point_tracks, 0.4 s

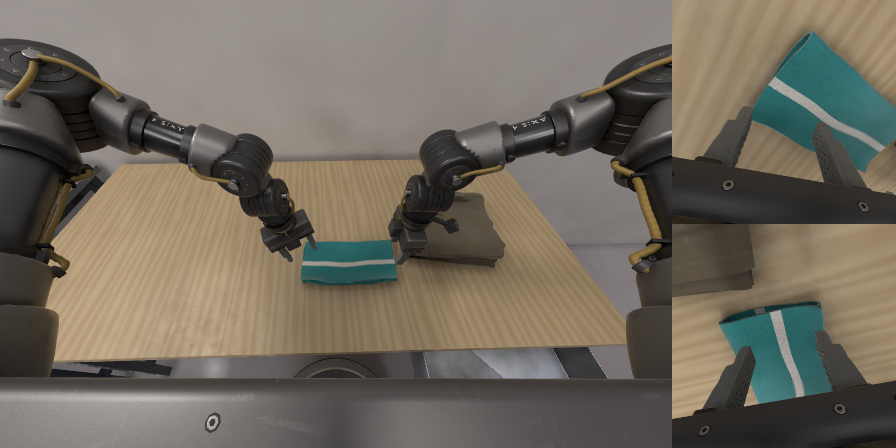R 166 69 607, -8 62 78, 3 79 -62, 60. L -93 72 598, 21 59 78, 89 -44 9, 60. Base. Head 0 52. Camera 1420, 0 -62 -79
0: (411.7, 220.6, 0.513)
1: (393.4, 236.1, 0.631)
2: (399.3, 261.5, 0.582)
10: (282.6, 223.6, 0.505)
11: (313.9, 243.4, 0.602)
12: (286.6, 256.9, 0.595)
base: (0.000, 0.000, 0.000)
head: (0.002, 0.907)

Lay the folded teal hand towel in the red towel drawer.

0: (408.7, 220.7, 0.515)
1: (392.4, 236.2, 0.634)
2: (398.2, 261.5, 0.584)
10: (282.6, 223.9, 0.508)
11: (315.0, 246.9, 0.597)
12: (286.6, 253.3, 0.606)
